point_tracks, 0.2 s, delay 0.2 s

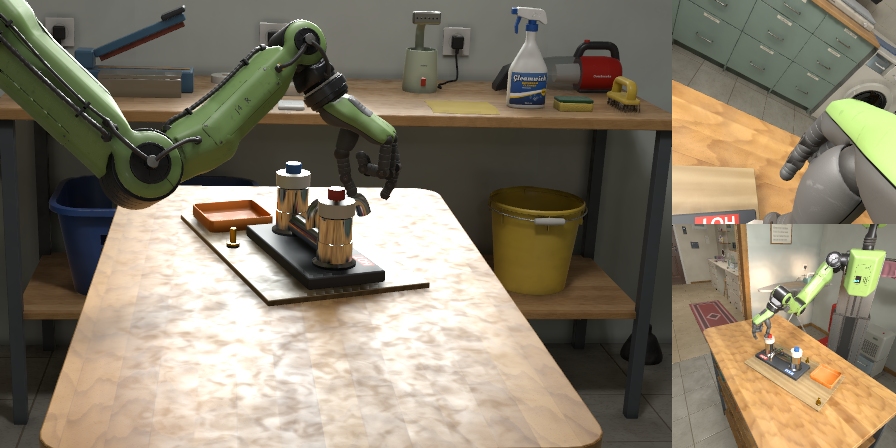R 44 -50 1595, -3 96 28, 99 8 -13, 17, tips 14 26 124, 15 73 125, 7 43 74, -10 40 66. Base. Camera 547, 4 -96 -28
0: (369.6, 104.4, 1.561)
1: (353.0, 186.7, 1.598)
2: (378.9, 188.6, 1.593)
3: (0.014, 0.026, 0.124)
4: (0.015, 0.073, 0.125)
5: (0.007, 0.043, 0.074)
6: (-0.010, 0.040, 0.066)
base: (0.000, 0.000, 0.000)

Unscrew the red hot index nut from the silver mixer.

0: (349.3, 104.2, 1.562)
1: (329.9, 186.3, 1.599)
2: (362.3, 188.6, 1.593)
3: (0.015, 0.016, 0.125)
4: (0.015, 0.074, 0.126)
5: (0.007, 0.043, 0.073)
base: (0.000, 0.000, 0.001)
